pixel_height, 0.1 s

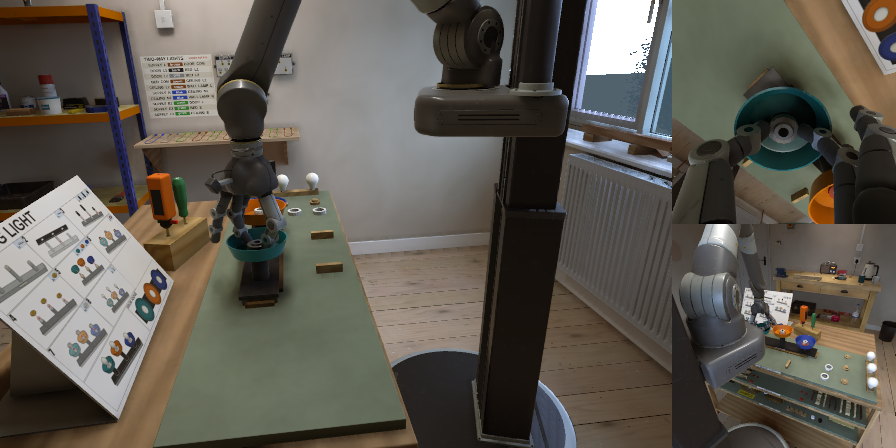R -174 346 838, 0 100 0, -79 0 61, 35, tips 0 -31 176, 30 95 176, 0 27 178, -30 94 176. Base. Camera 476, -1 35 94, 100 3 0

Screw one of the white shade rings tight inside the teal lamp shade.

R256238131500497500485t500506498i500500500m500489497r500500500 B500500500
